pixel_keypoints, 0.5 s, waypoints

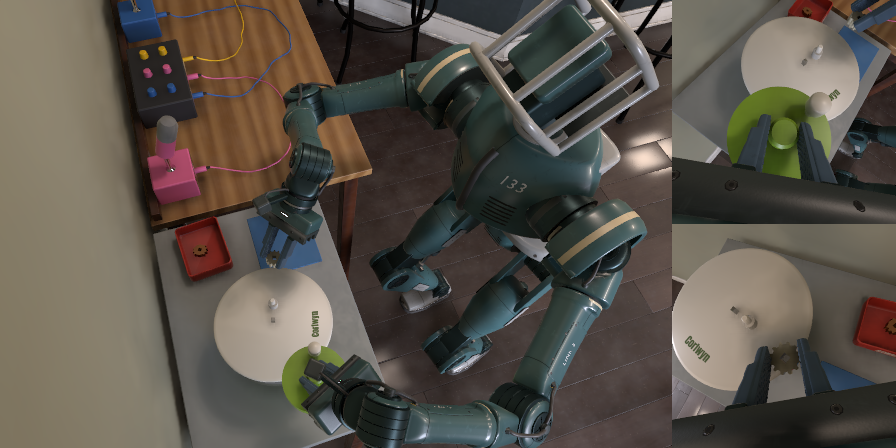R -120 62 1031, -37 81 46, -80 -53 29, 29. L -34 250 887, -46 -3 89, 73 -59 35, 29. Base. Camera 1121, 2 -49 -87

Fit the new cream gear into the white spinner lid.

R456545454439626459431618451 L513759500483718494474730506 B500500500
